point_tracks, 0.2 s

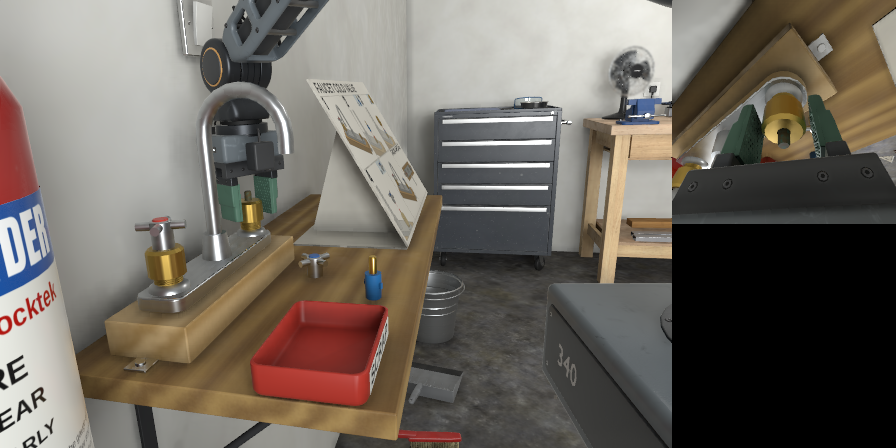R -122 -23 673, 4 96 27, 71 -22 67, 47. Base. Camera 240, -4 -96 -26
0: (240.1, 119.6, 0.641)
1: (227.9, 211.4, 0.651)
2: (267.5, 202.0, 0.696)
base: (0.000, 0.000, 0.000)

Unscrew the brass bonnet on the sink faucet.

0: (240.1, 119.6, 0.641)
1: (232.1, 209.4, 0.661)
2: (264.3, 203.8, 0.685)
